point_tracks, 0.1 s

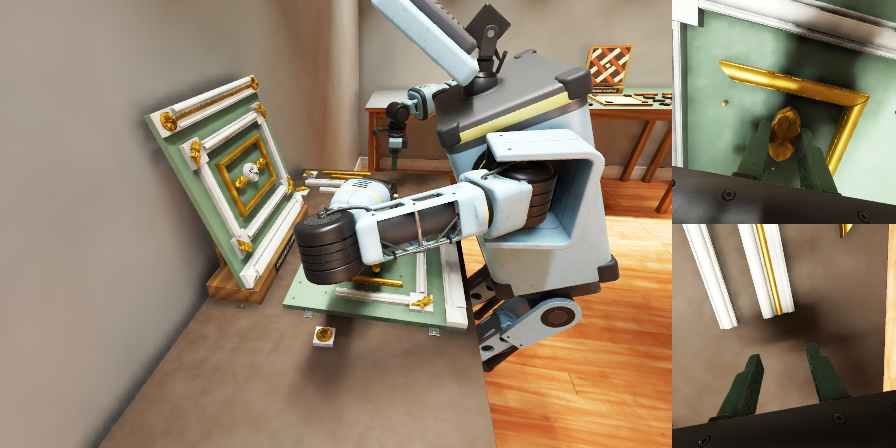R 236 -237 1313, 4 84 54, 19 -54 82, 44. L 112 103 884, 4 84 55, -98 -8 20, 27. Base. Camera 623, -5 -84 -54
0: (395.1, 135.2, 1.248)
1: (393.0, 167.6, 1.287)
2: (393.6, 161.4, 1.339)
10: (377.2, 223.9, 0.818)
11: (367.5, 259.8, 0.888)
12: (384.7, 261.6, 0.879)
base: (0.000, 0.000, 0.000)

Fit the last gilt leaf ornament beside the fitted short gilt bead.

10: (376.8, 225.4, 0.822)
11: (368.9, 261.4, 0.891)
12: (382.5, 262.9, 0.883)
